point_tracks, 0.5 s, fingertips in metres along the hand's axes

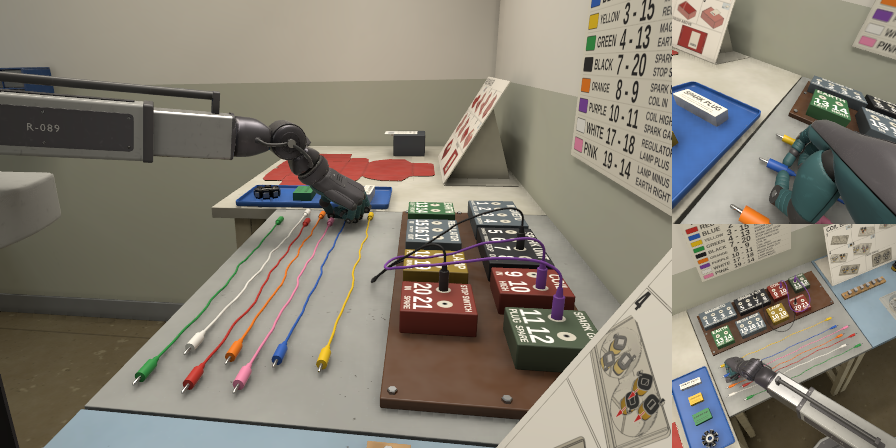R 23 -7 1072, 3 77 64, 99 6 -12, 0, tips 18 37 104, 19 58 103, 7 34 80, -8 30 72, -17 31 63. Base. Camera 314, -2 -95 -30
0: (345.1, 172.8, 0.995)
1: (341.3, 219.5, 1.073)
2: (350.7, 220.1, 1.071)
3 thumb: (0.018, 0.037, 0.104)
4 index: (0.019, 0.058, 0.103)
5 middle: (0.007, 0.034, 0.080)
6 ring: (-0.008, 0.030, 0.072)
7 little: (-0.017, 0.031, 0.063)
base: (0.000, 0.000, 0.000)

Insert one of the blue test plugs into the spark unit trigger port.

0: (344.6, 161.2, 0.988)
1: (340.9, 209.0, 1.066)
2: (350.3, 209.6, 1.064)
3 thumb: (0.018, 0.038, 0.102)
4 index: (0.020, 0.055, 0.102)
5 middle: (0.007, 0.032, 0.074)
6 ring: (-0.008, 0.028, 0.066)
7 little: (-0.016, 0.031, 0.059)
